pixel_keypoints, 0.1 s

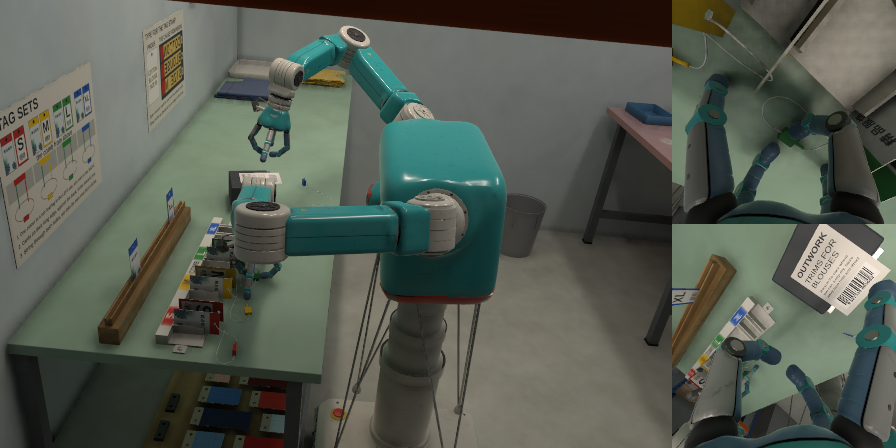R -181 -178 1612, -27 91 31, 96 26 9, 13, tips 0 -13 111, 96 0 108, 0 13 111, -96 0 109. L -183 122 1423, -8 88 47, -99 -13 8, 18, tips 0 16 111, 77 0 121, 0 -16 111, -77 0 122. Base. Camera 788, 8 -88 -46

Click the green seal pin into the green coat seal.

R441330500425395500434398500t500500500i500500500m500500500r500500500 L421511500410577500429581500t500501500i513500492m500497500r483500489 B500500500
